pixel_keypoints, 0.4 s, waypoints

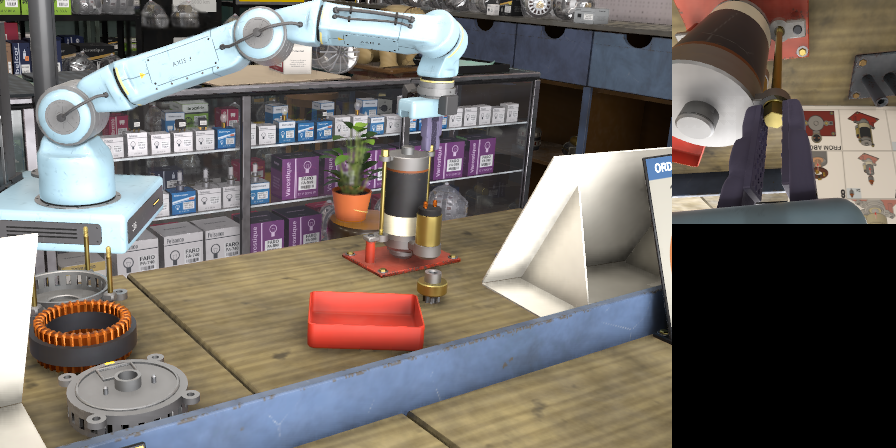R 182 -152 1561, -4 96 29, 77 -16 61, 12. Base. Camera 527, 3 -96 -29

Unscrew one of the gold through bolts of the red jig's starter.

R596282501593379501592376501 B500500500
